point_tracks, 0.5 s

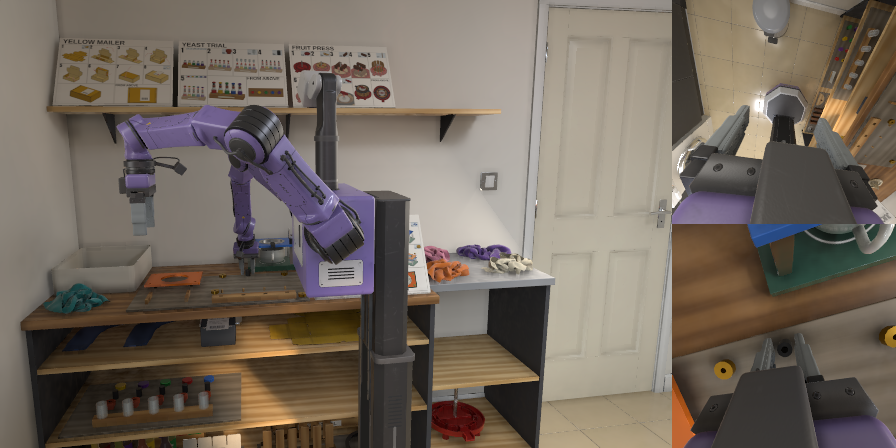R -353 186 2023, -3 87 50, 100 -2 8, 30. L -447 5 1177, 0 98 17, -18 -17 97, 94. Base. Camera 1417, 0 -98 -17
0: (244.8, 244.0, 1.963)
1: (240.4, 269.5, 2.021)
2: (253.1, 269.2, 2.025)
10: (139.6, 173.5, 1.156)
11: (147.5, 221.0, 1.233)
12: (138.6, 229.5, 1.122)
base: (0.000, 0.000, 0.000)

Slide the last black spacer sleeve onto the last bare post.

0: (244.6, 237.9, 1.960)
1: (244.0, 263.6, 2.018)
2: (249.1, 263.5, 2.020)
10: (139.7, 173.4, 1.157)
11: (147.5, 220.9, 1.233)
12: (138.6, 229.5, 1.123)
